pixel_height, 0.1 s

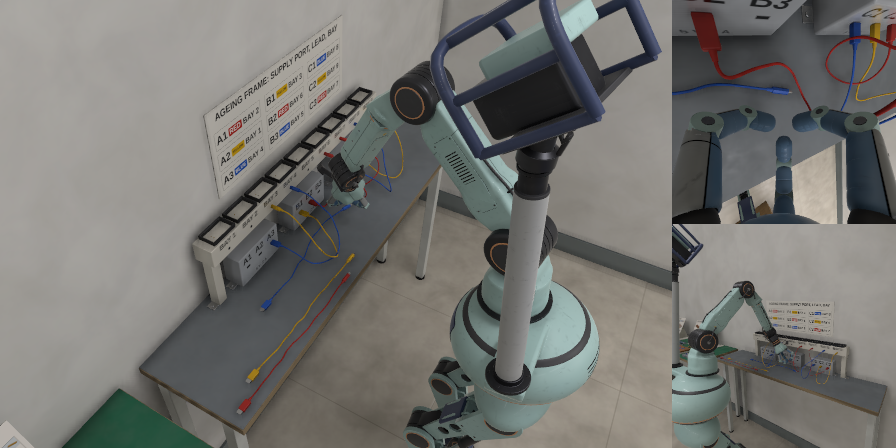R 39 1098 1262, 4 85 53, 91 -26 34, 21, tips 0 -18 133, 16 9 133, -16 9 132. Base. Camera 1178, 0 69 72, 100 0 0

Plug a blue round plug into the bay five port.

R348204049500500500501t500500500i499500499m500500500
